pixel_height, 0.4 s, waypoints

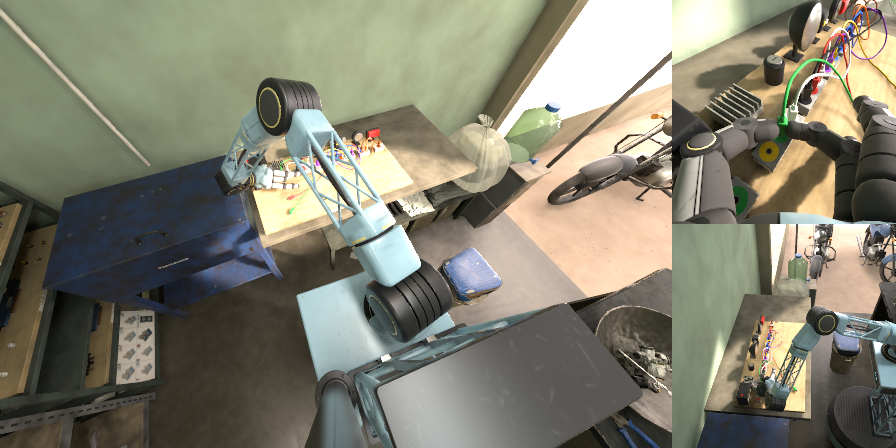R -257 792 766, 54 50 68, 80 -5 -60, 6, tips 0 -18 157, 30 94 177, 0 11 159, -30 95 177. Camera 854, 0 86 51, 100 0 0

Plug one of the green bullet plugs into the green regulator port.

R282171060500501500494t500515492i500501499m500476484r500499500
